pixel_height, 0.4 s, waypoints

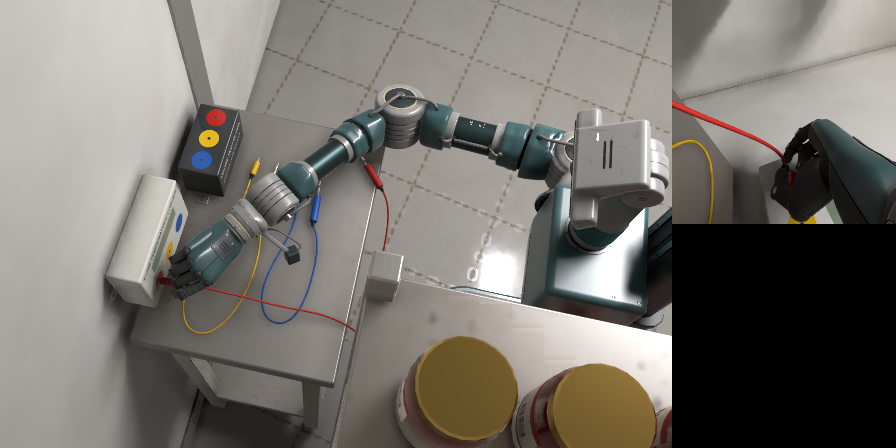R -239 1114 381, -79 57 -23, -18 -57 -80, 1, tips 19 35 107, 19 58 107, 7 44 66, -10 40 58, -21 41 53. Base. Camera 1211, 3 91 41, 100 -3 0

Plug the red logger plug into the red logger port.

R172284097500500500499t499503497i500498499m500501498r499503498l500501499 B500500500
